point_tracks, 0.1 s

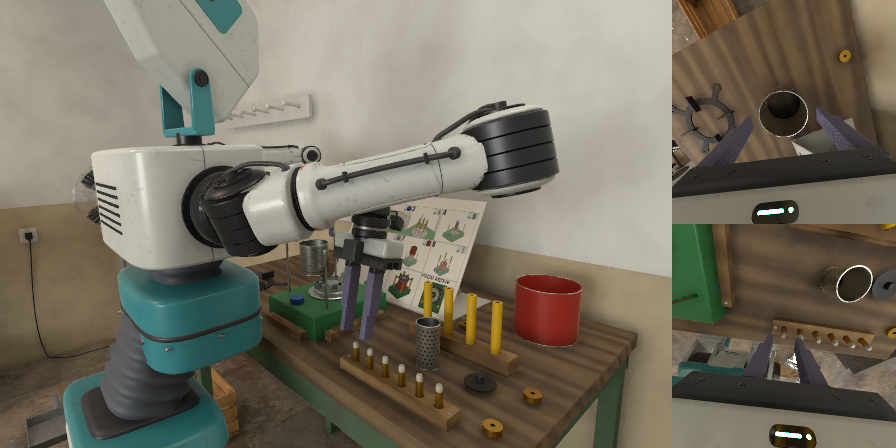R 37 186 708, -13 99 5, 64 12 -75, 40. L -74 36 1297, 3 98 19, 91 -11 40, 118. Base. Camera 398, -3 -98 -18
0: (364.6, 260.4, 0.702)
1: (344.7, 321.0, 0.730)
2: (367.6, 331.6, 0.685)
10: (311.0, 197.8, 1.275)
11: (331.7, 231.5, 1.325)
12: (292.7, 236.5, 1.269)
base: (0.000, 0.000, 0.000)

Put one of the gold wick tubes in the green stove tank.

0: (364.8, 260.6, 0.701)
1: (348.1, 322.6, 0.724)
2: (364.4, 330.2, 0.691)
10: (311.1, 197.9, 1.274)
11: (331.8, 231.5, 1.325)
12: (292.8, 236.5, 1.269)
